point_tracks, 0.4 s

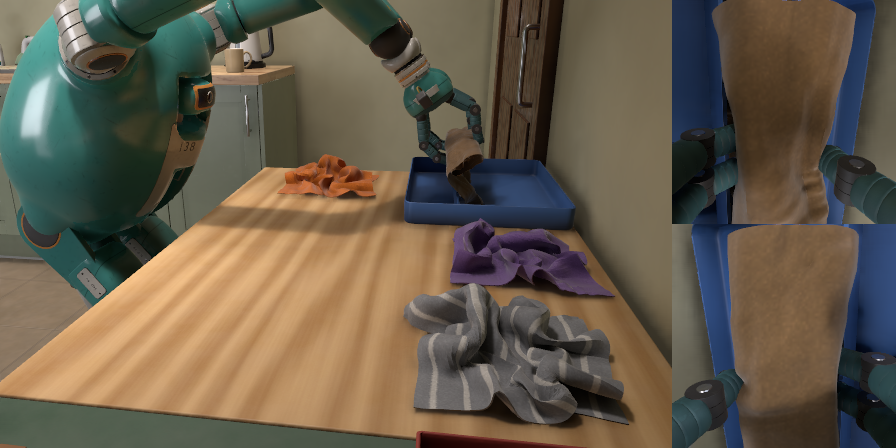R 230 -142 1041, 58 79 17, -80 52 32, 49, tips 0 -32 145, 12 34 147, -12 33 147. L 251 -180 1156, 59 79 17, 79 -52 -32, 40, tips 0 28 145, 12 -29 146, -12 -30 146. Base. Camera 318, -1 -95 -32
0: (424.2, 91.0, 1.020)
1: (477.1, 135.0, 1.030)
2: (444.7, 156.0, 1.052)
3: (0.000, -0.032, 0.145)
4: (0.012, 0.034, 0.147)
5: (-0.012, 0.033, 0.147)
10: (425.6, 85.3, 1.135)
11: (471.5, 126.0, 1.146)
12: (445.9, 142.9, 1.166)
13: (0.000, 0.028, 0.145)
14: (0.012, -0.029, 0.146)
15: (-0.012, -0.030, 0.146)
base: (0.000, 0.000, 0.000)

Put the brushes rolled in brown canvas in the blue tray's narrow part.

0: (415.8, 97.0, 1.026)
1: (463.3, 144.5, 1.040)
2: (437.6, 160.1, 1.057)
3: (0.000, -0.019, 0.142)
4: (0.012, 0.022, 0.145)
5: (-0.012, 0.022, 0.145)
10: (418.6, 90.4, 1.140)
11: (459.6, 134.5, 1.155)
12: (439.9, 146.4, 1.170)
13: (0.000, 0.015, 0.141)
14: (0.012, -0.019, 0.144)
15: (-0.012, -0.020, 0.144)
